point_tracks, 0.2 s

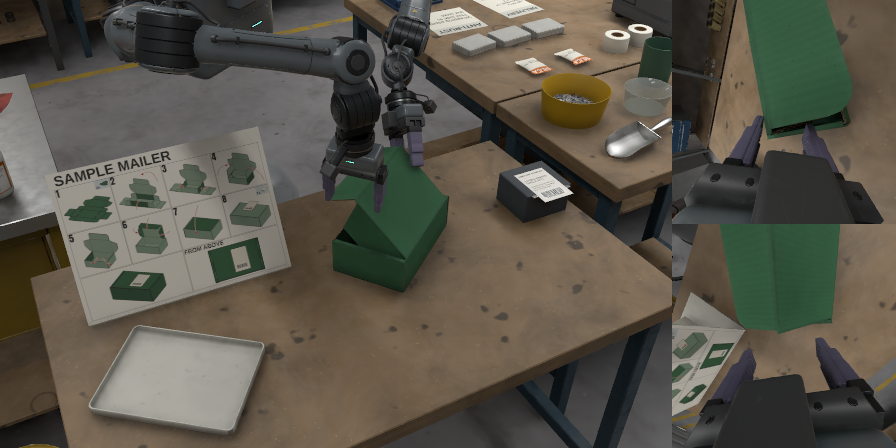R 34 -50 1351, 1 71 71, 94 23 -24, 86. L 158 -131 1566, 11 99 -6, -44 11 89, 56. Base. Camera 1002, -2 -79 -61
0: (353.9, 146.8, 1.266)
1: (326.7, 190.4, 1.364)
2: (380.2, 203.0, 1.338)
10: (401.0, 108.9, 1.573)
11: (398.4, 166.0, 1.600)
12: (417.1, 159.6, 1.532)
base: (0.000, 0.000, 0.000)

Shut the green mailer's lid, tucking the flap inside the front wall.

0: (363.7, 140.0, 1.268)
1: (328.7, 180.1, 1.364)
2: (379.9, 200.5, 1.340)
10: (400.7, 109.1, 1.573)
11: (398.2, 166.2, 1.600)
12: (416.8, 159.9, 1.532)
